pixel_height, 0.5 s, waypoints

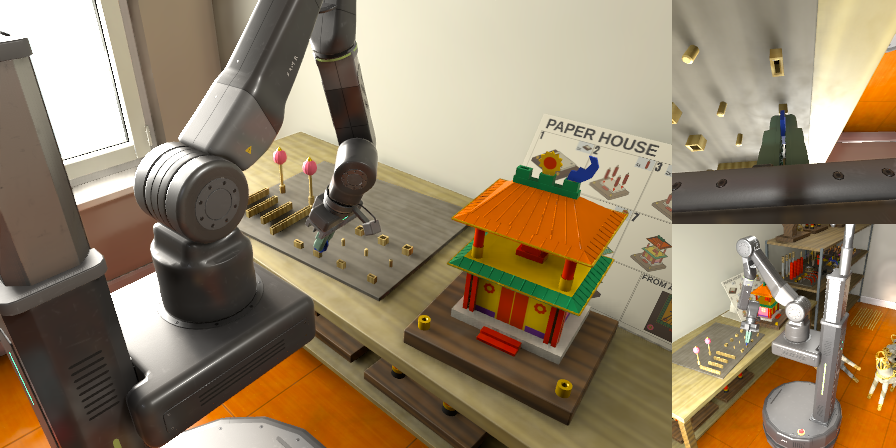R -45 604 928, -32 91 27, -65 0 -76, 3. Base. Camera 651, -1 52 86, 100 2 0

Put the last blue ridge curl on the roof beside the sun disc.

R346196174507440473498 B500500500
